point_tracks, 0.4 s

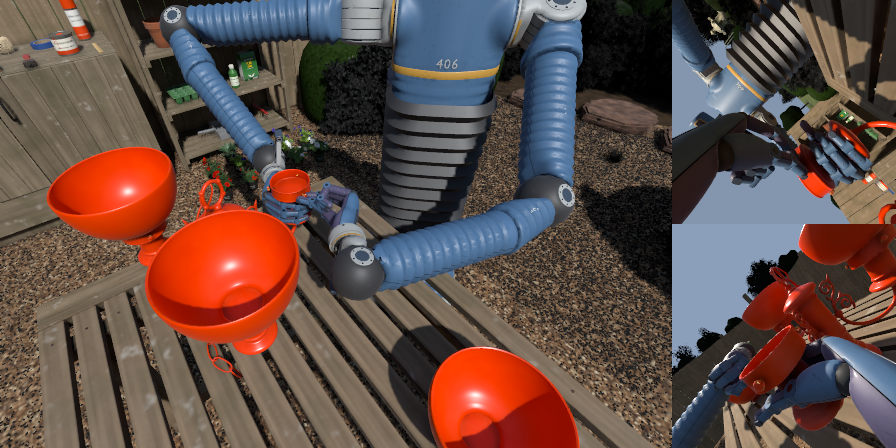R -63 -43 751, 83 38 -42, -56 58 -58, 27, tips 15 4 145, 22 51 142, 6 43 138, -11 56 139. L -59 -60 697, -75 -45 49, -66 55 -52, 0, tips 22 -28 144, 23 -49 142, 5 -31 67, -8 -29 61. Camera 651, -3 -71 -70
0: (267.4, 185.8, 0.800)
1: (313.4, 197.9, 0.764)
2: (300.5, 209.6, 0.737)
3: (0.015, 0.004, 0.145)
4: (0.022, 0.051, 0.142)
5: (0.006, 0.043, 0.138)
6: (-0.011, 0.056, 0.139)
10: (351.1, 219.7, 0.639)
11: (303.2, 196.7, 0.692)
12: (310.0, 191.9, 0.703)
13: (0.022, -0.028, 0.144)
14: (0.023, -0.049, 0.142)
15: (0.005, -0.031, 0.067)
16: (-0.008, -0.029, 0.061)

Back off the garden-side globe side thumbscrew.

0: (267.5, 186.4, 0.801)
1: (311.4, 200.1, 0.760)
2: (302.6, 208.1, 0.742)
3: (0.016, 0.015, 0.147)
4: (0.021, 0.040, 0.138)
6: (-0.011, 0.053, 0.138)
10: (349.5, 218.7, 0.632)
11: (302.3, 198.2, 0.692)
12: (308.2, 191.0, 0.696)
13: (0.021, -0.034, 0.144)
14: (0.021, -0.039, 0.137)
15: (0.005, -0.030, 0.068)
